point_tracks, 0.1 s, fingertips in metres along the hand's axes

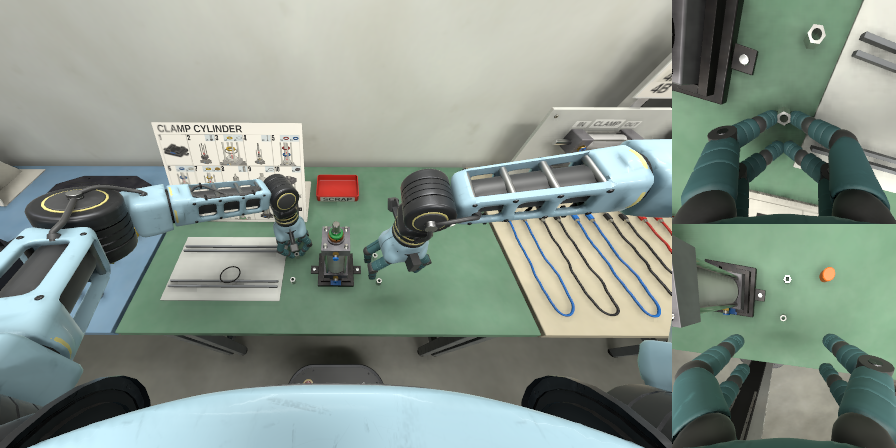R 123 87 504, -1 53 85, 99 -13 9, 81, tips 19 -49 131, 19 48 131, -19 49 131, -19 -48 131. L -121 74 687, 2 65 76, -96 23 -17, 9, tips 18 13 131, 19 -13 131, -19 -7 128, -19 6 128. Base. Head 0 54. Camera 622, 0 -58 -81
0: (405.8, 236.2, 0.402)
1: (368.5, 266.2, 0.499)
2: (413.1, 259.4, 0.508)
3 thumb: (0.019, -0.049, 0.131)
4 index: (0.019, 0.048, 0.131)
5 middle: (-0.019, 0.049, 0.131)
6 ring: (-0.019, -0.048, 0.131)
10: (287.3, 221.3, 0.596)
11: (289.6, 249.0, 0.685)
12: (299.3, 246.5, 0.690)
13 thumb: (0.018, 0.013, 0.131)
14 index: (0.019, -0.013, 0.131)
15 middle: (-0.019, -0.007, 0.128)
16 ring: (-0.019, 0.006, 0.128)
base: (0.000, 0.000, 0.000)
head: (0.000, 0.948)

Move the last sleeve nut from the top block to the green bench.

0: (414.4, 207.8, 0.347)
1: (370.8, 247.8, 0.444)
2: (422.6, 244.3, 0.448)
4 index: (0.019, 0.049, 0.131)
6 ring: (-0.019, -0.049, 0.131)
10: (287.3, 221.3, 0.596)
11: (288.5, 249.2, 0.684)
12: (300.6, 246.1, 0.690)
13 thumb: (0.018, 0.018, 0.131)
14 index: (0.019, -0.017, 0.131)
15 middle: (-0.019, -0.012, 0.128)
16 ring: (-0.019, 0.011, 0.128)
